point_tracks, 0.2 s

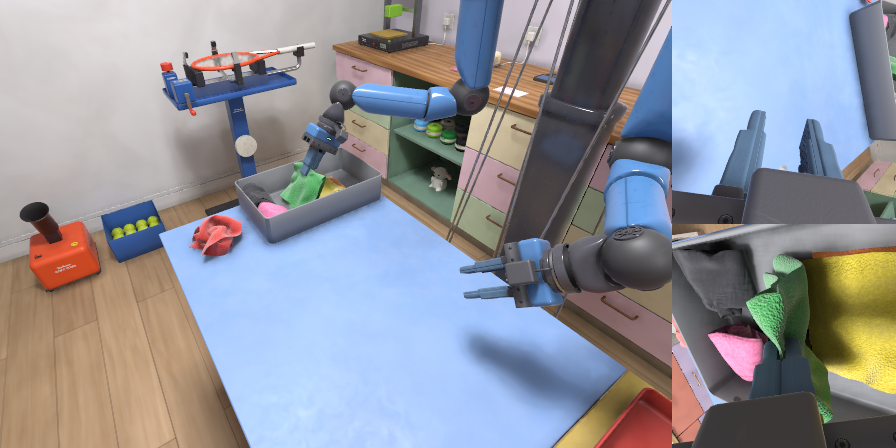R -81 -147 1021, -46 85 26, 69 16 70, 4. L 227 97 612, -65 24 72, -8 -96 26, 30. Base. Camera 607, -3 -79 -62
0: (325.2, 130.5, 0.991)
1: (302.6, 168.9, 1.013)
2: (309.2, 171.2, 1.030)
10: (548.2, 270.2, 0.525)
11: (468.7, 266.1, 0.618)
12: (473.9, 296.3, 0.605)
base: (0.000, 0.000, 0.000)

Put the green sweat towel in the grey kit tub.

0: (326.3, 129.8, 0.992)
1: (304.3, 168.5, 1.016)
2: (311.5, 170.7, 1.034)
10: (548.2, 270.2, 0.525)
11: (468.8, 266.1, 0.618)
12: (473.9, 296.3, 0.605)
